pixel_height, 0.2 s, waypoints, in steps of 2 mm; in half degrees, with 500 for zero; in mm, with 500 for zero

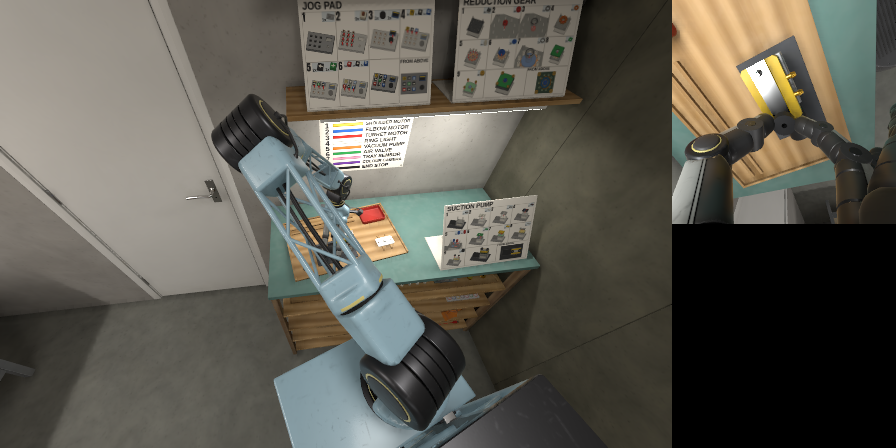R 4 884 729, 0 100 0, -20 0 -98, 21, tips 0 -23 176, 30 119 162, 0 22 178, -30 118 163. Camera 1915, 0 75 66, 100 0 0

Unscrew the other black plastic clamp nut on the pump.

R336231516500452500485t500511496i500492506m500485494r500493505
